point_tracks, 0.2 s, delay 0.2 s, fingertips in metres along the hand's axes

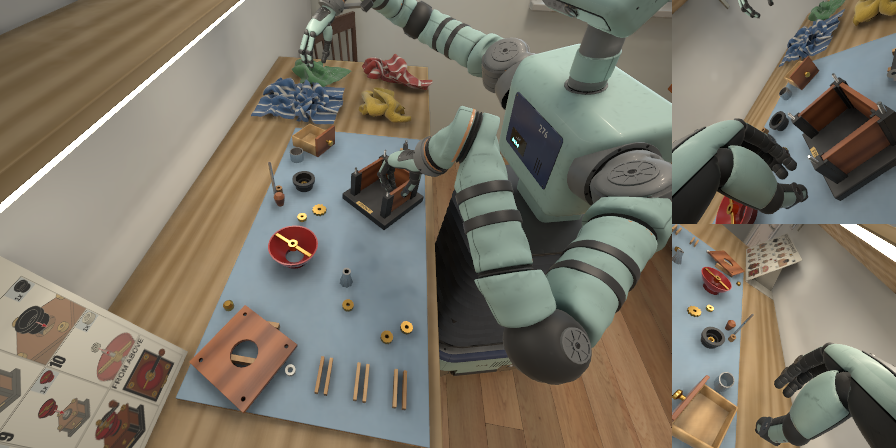R -48 -416 830, -7 70 71, -71 47 -53, 33, tips 13 17 105, 18 62 106, 3 62 105. L 125 -71 652, 0 62 78, 76 51 -40, 16, tips 13 -25 105, 18 -54 106, 4 -54 105. Camera 594, 0 -66 -76
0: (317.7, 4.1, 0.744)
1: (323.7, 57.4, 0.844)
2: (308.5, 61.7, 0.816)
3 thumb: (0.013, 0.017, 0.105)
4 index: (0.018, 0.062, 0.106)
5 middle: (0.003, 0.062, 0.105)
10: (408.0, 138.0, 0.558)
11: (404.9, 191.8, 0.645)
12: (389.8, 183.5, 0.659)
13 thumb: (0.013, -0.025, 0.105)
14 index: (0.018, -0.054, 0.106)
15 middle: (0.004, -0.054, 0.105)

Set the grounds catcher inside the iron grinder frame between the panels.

0: (321.6, 8.5, 0.746)
1: (321.7, 62.0, 0.842)
2: (313.2, 65.8, 0.814)
3 thumb: (0.013, 0.023, 0.104)
4 index: (0.018, 0.054, 0.105)
5 middle: (0.003, 0.056, 0.105)
10: (395.0, 168.7, 0.495)
11: (394.4, 223.7, 0.581)
12: (375.7, 215.5, 0.593)
15 middle: (0.004, -0.055, 0.105)
